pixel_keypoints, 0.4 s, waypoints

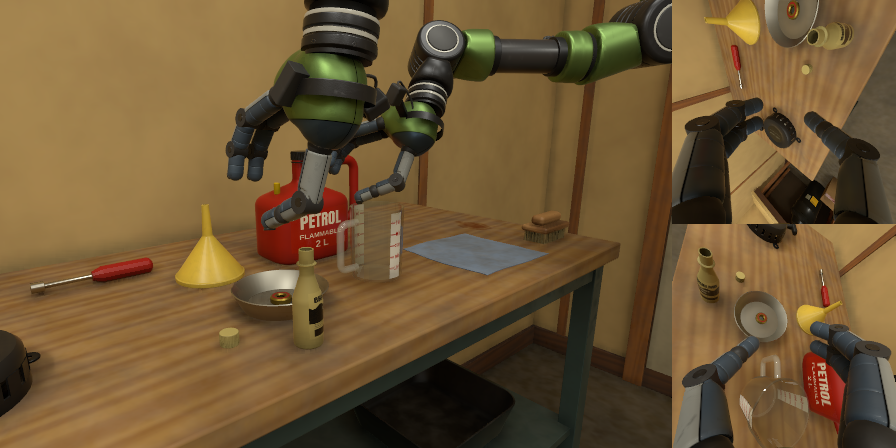R 19 -67 653, -77 64 2, -55 -67 50, 56, tips 0 -36 145, 12 36 146, -12 36 146. L -72 -32 430, -53 64 56, 46 77 -44, 45, tips 0 31 146, 12 -31 147, -12 -31 147. Camera 266, -1 -97 -23

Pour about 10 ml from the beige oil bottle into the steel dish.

R599363465539453444515406474t500498500i500500500m500500500 L469321512419486537414438524t500489497i500508498m500508498
